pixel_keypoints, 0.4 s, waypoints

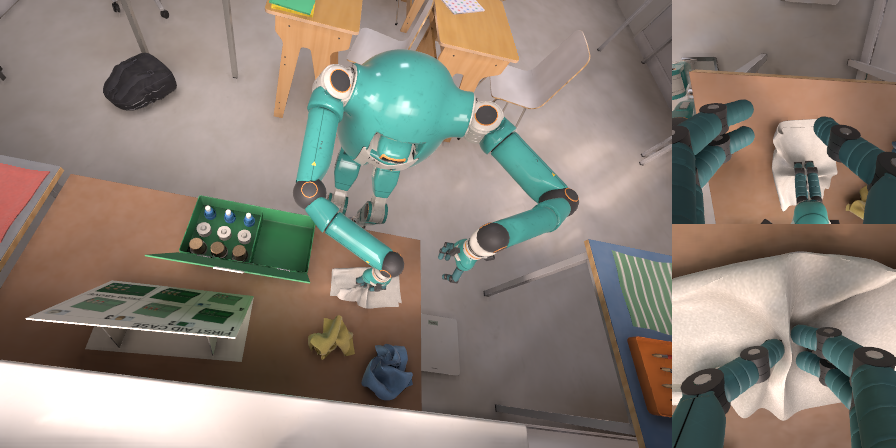R 108 209 1062, -19 42 89, 98 13 15, 6, tips 0 -8 146, 12 13 147, -12 17 147. L 341 132 966, -18 42 89, -11 89 -44, 46, tips 0 32 145, 12 -31 147, -12 -31 146. Base. Camera 1028, 18 -43 -89

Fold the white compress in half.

R540576504526589504532590503t500505500i500493500m500492500 L629542500t500500500i500500500m500500500 B500500500
